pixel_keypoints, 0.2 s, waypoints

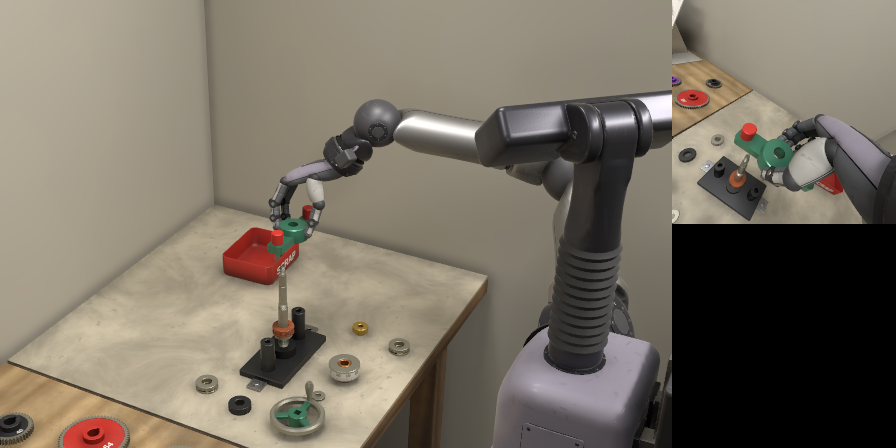R -63 4 1608, -18 97 14, -89 -22 40, 37, tips 12 15 105, 18 65 105, 3 65 105, -11 58 103. Base. Camera 1848, 1 -88 -48

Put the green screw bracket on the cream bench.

R491376534490493535466485531t503533488i499477494m501488497r500500500 B500500500
